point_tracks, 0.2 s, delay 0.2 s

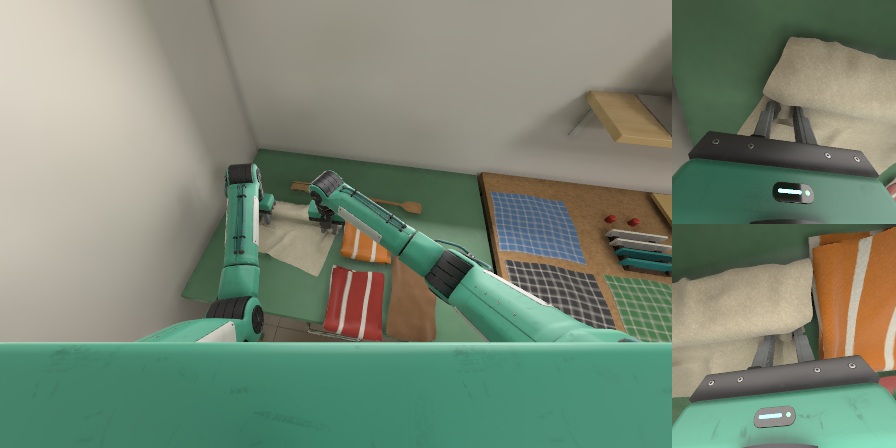R -23 19 851, 1 55 84, 98 14 -11, 28. L -248 -15 875, 1 54 84, 98 15 -11, 28. Base. Head 0 55. Camera 1505, 0 -57 -82
0: (326.7, 207.1, 0.751)
1: (321.1, 227.7, 0.854)
2: (335.3, 229.8, 0.849)
10: (252.0, 196.4, 0.774)
11: (268.7, 219.7, 0.872)
12: (255.2, 217.6, 0.877)
base: (0.000, 0.000, 0.000)
head: (0.000, 0.961)

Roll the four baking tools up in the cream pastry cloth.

0: (327.1, 207.9, 0.753)
1: (322.1, 228.4, 0.856)
2: (335.0, 230.4, 0.851)
10: (252.3, 197.2, 0.776)
11: (268.3, 220.3, 0.875)
12: (256.0, 218.4, 0.879)
